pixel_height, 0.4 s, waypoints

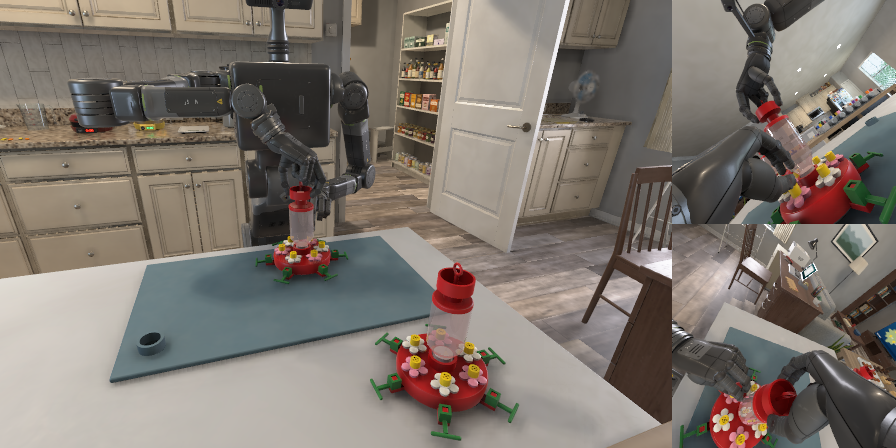R -77 258 796, 0 100 0, 100 0 -8, 43, tips 15 16 124, 24 75 125, 6 74 125, -10 43 56, -22 42 51. L -63 377 842, 0 56 -83, -1 83 56, 5, tips 16 -37 125, 24 -56 125, 6 -56 125, -10 -40 66, -21 -39 59. Base. Camera 462, 1 39 92, 100 -2 0

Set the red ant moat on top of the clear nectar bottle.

R300192200500592500485t502529493i498486497m500486496r500500500l500500500 L308228086500500500499t499499499i500499501m500500500r500500499l500500500 B500500500
